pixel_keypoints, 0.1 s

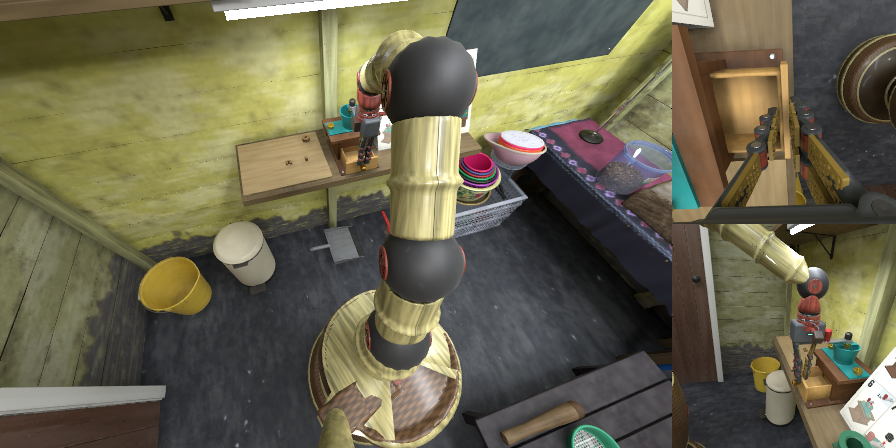R 95 -240 902, -1 53 85, 28 81 -51, 12. Base. Camera 1485, 0 -54 -84

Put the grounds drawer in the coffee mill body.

R529357500523393505528406495 B500500500
